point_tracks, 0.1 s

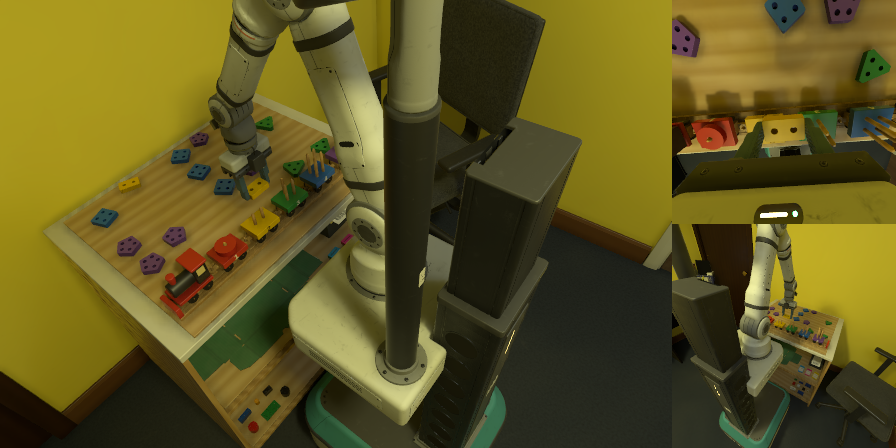R -190 -88 1092, 9 66 75, 63 -62 47, 55. Base. Camera 1620, -9 -66 -74
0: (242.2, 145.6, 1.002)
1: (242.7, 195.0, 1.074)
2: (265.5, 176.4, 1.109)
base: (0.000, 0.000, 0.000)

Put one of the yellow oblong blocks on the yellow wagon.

0: (240.9, 157.3, 0.975)
1: (242.9, 206.1, 1.048)
2: (263.4, 189.3, 1.079)
